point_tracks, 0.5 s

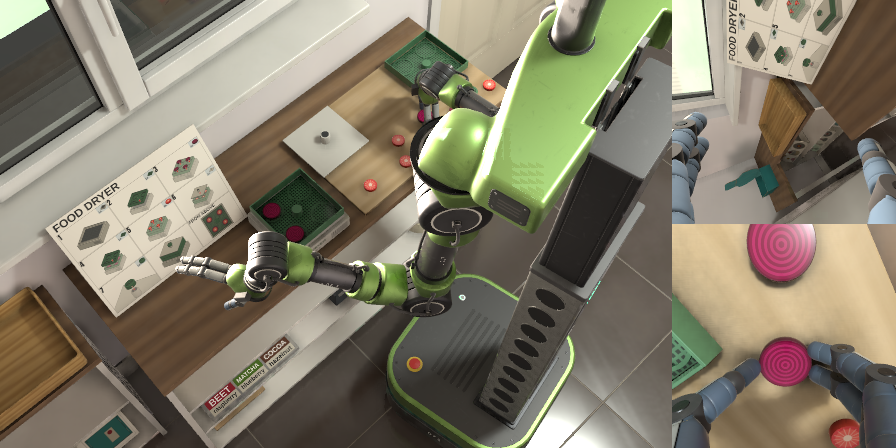R 249 -306 2143, 4 48 87, 23 85 -48, 41, tips 0 -29 146, 12 29 147, -12 29 147. L -264 128 1595, -79 11 60, 53 61 59, 126, tips 0 75 145, 12 -74 147, -12 -74 147. Camera 1763, -5 -49 -87
0: (427.3, 85.0, 2.038)
1: (421.6, 104.2, 2.158)
2: (427.9, 121.2, 2.129)
3: (0.000, -0.029, 0.146)
4: (0.012, 0.029, 0.147)
5: (-0.012, 0.029, 0.147)
10: (249.2, 281.3, 1.523)
11: (228.8, 304.2, 1.638)
12: (184.4, 264.3, 1.553)
13: (0.000, 0.075, 0.145)
14: (0.012, -0.074, 0.147)
15: (-0.012, -0.074, 0.147)

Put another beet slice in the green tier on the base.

0: (421.3, 83.2, 2.005)
1: (417.6, 105.4, 2.120)
2: (422.0, 117.8, 2.099)
3: (0.000, -0.023, 0.145)
4: (0.012, 0.022, 0.146)
5: (-0.012, 0.023, 0.146)
10: (249.2, 281.0, 1.523)
11: (228.8, 304.0, 1.639)
12: (184.3, 264.1, 1.553)
